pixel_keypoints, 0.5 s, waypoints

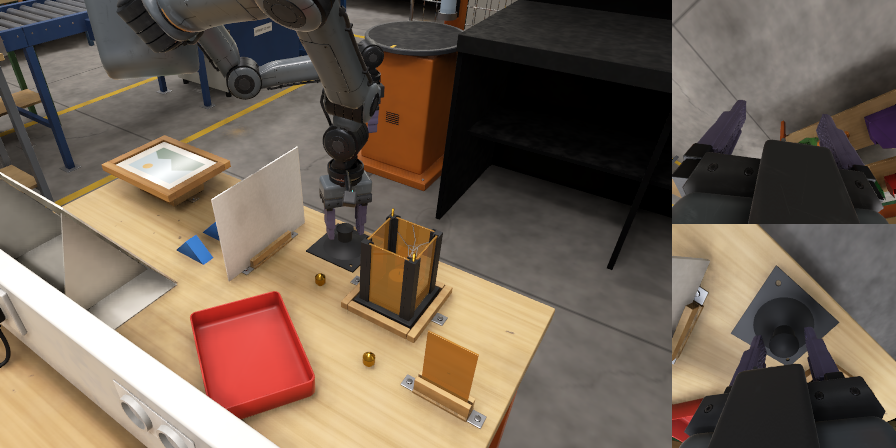R 19 10 1058, 1 81 59, 97 -15 20, 52. L 97 -317 1583, 1 81 59, 25 57 -78, 94. Base. Camera 684, -1 -81 -59

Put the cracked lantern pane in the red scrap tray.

R520385432510471438529463437 L531290500 B500500500
